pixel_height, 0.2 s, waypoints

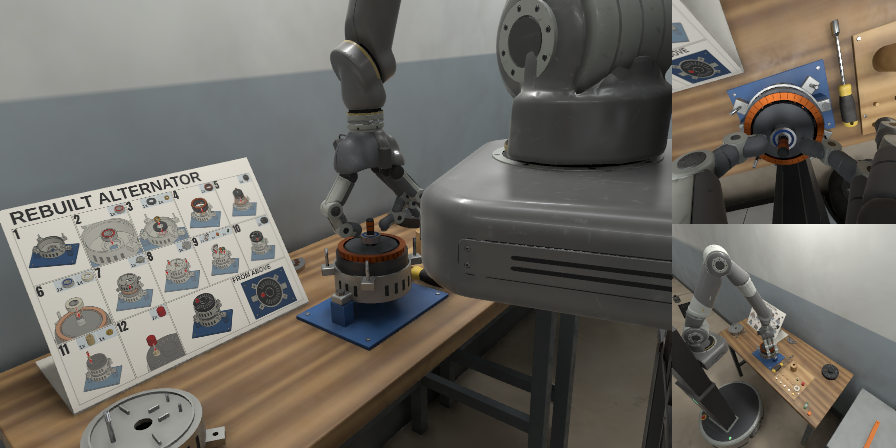R 41 293 832, 0 100 0, 90 0 44, 36, tips 0 -31 158, 30 118 163, 0 28 160, -30 117 163. Base. Camera 433, -2 31 95, 100 7 0

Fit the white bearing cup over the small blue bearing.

R370229142500500500501t500500500i500507495m500500500r500506494
